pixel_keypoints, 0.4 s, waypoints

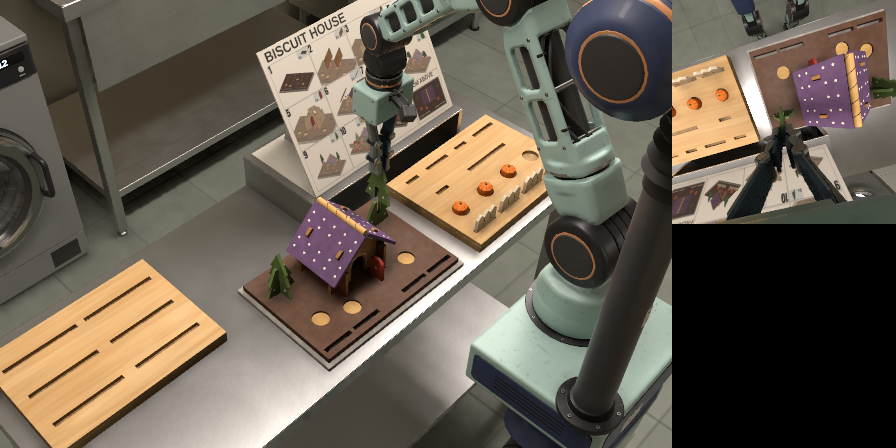R 81 -116 1568, 0 71 70, -72 48 -49, 7. Base. Camera 1196, 0 -71 -70

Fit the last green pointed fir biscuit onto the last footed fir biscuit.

R545333503548405504536416502 B500500500
